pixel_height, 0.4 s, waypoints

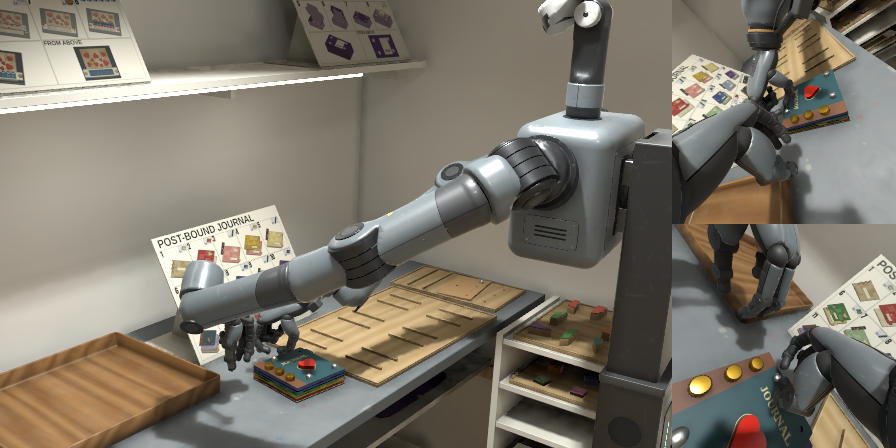R -114 756 1632, -4 100 0, -98 -4 22, 3, tips 17 32 107, 25 59 109, 6 44 75, -13 40 67. L -178 719 1522, 0 100 0, -37 0 -93, 29, tips 17 -24 124, 26 -70 125, 6 -70 124, -13 -40 67. Base. Camera 806, 1 27 96, 100 -3 0

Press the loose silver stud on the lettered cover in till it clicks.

R273354047500501501497t500504500i500492500m500500500r500500499 L237358087500501500501t500500500i501499500m500500501r500500499 B500500500
